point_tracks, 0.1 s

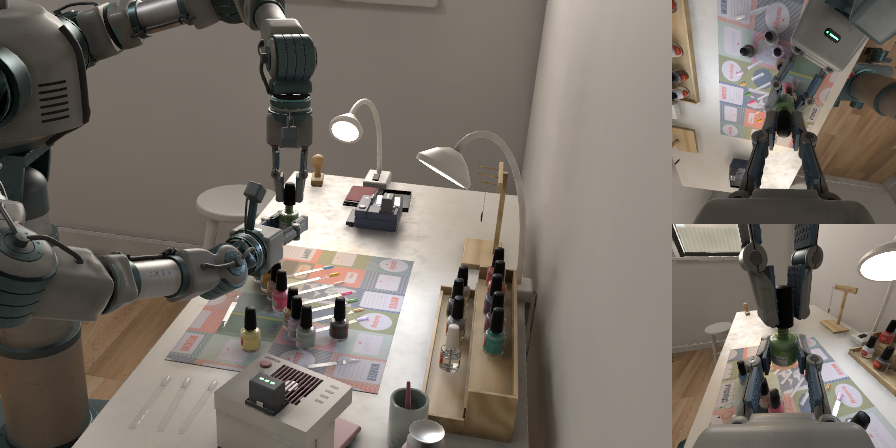R -77 -3 1264, 42 -33 84, 90 19 -38, 30. L -76 -54 1237, -3 92 39, -100 -3 -2, 18. Base. Camera 684, 4 -91 -40
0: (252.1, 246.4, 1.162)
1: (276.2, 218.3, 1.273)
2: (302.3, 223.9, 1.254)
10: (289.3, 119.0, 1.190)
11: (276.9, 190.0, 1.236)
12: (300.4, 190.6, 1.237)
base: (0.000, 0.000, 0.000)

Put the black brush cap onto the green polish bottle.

0: (252.0, 246.3, 1.162)
1: (283.8, 219.9, 1.267)
2: (294.4, 222.1, 1.260)
10: (288.7, 121.7, 1.192)
11: (282.6, 192.0, 1.241)
12: (294.2, 193.5, 1.237)
